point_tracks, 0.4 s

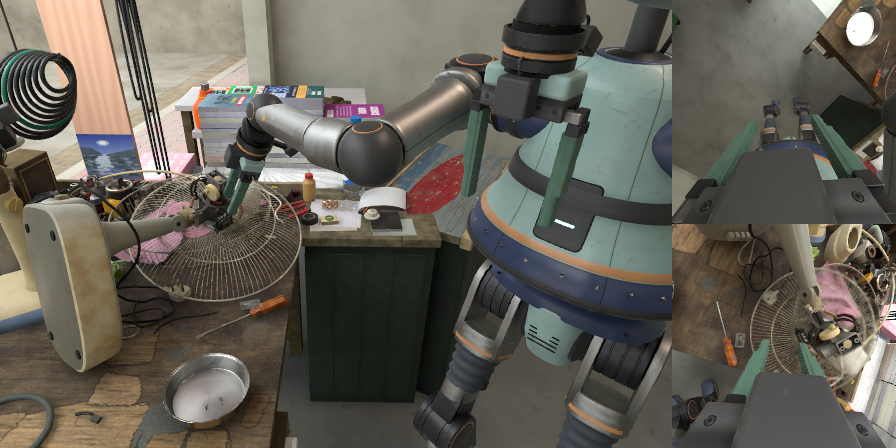R -221 -51 981, -42 65 63, -29 -76 59, 42. L 183 -27 501, 0 85 53, -70 -38 61, 80. Camera 723, 1 -85 -53
0: (247.0, 156.2, 0.905)
1: (232.2, 209.6, 0.963)
2: (227.5, 188.1, 0.999)
10: (531.0, 85.1, 0.438)
11: (465.3, 182.4, 0.531)
12: (551.4, 215.0, 0.471)

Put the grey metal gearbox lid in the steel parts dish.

0: (248.8, 172.3, 0.905)
1: (242.0, 228.2, 0.961)
2: (227.1, 206.3, 0.993)
10: (531.1, 85.1, 0.438)
11: (465.3, 182.4, 0.531)
12: (551.4, 215.0, 0.471)
